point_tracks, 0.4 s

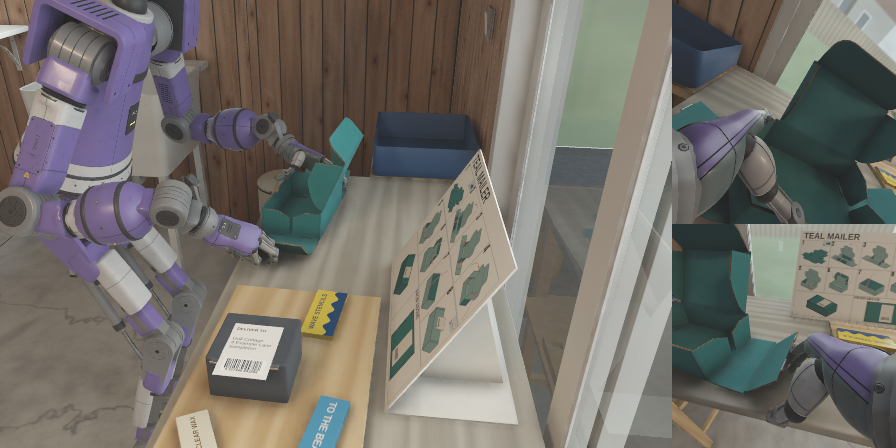R -174 64 1214, 12 54 84, 98 8 -19, 62, tips 15 8 125, 23 85 126, 6 86 125, -10 40 66. L -60 -98 1448, 6 82 -57, -98 -5 -17, 96, tips 17 37 106, 21 -130 107, 4 -130 108, -12 -131 104. Base. Camera 646, 1 -88 -47
0: (236.8, 222.9, 1.113)
1: (233.0, 252.0, 1.221)
2: (270.3, 255.5, 1.206)
3: (0.015, 0.008, 0.125)
4: (0.023, 0.085, 0.126)
5: (0.006, 0.086, 0.125)
6: (-0.010, 0.040, 0.066)
10: (309.4, 147.6, 1.516)
11: (287.7, 182.3, 1.438)
12: (333.8, 185.1, 1.458)
13: (0.017, 0.037, 0.106)
14: (0.021, -0.130, 0.107)
15: (0.004, -0.130, 0.108)
16: (-0.012, -0.131, 0.104)
base: (0.000, 0.000, 0.000)

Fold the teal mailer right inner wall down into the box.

0: (242.7, 222.0, 1.135)
1: (240.6, 247.7, 1.247)
2: (277.8, 240.9, 1.240)
4: (0.024, 0.085, 0.126)
10: (308.8, 151.4, 1.519)
11: (287.4, 187.0, 1.443)
12: (333.6, 188.5, 1.460)
13: (-0.001, 0.033, 0.106)
14: (0.021, -0.127, 0.108)
15: (0.004, -0.130, 0.109)
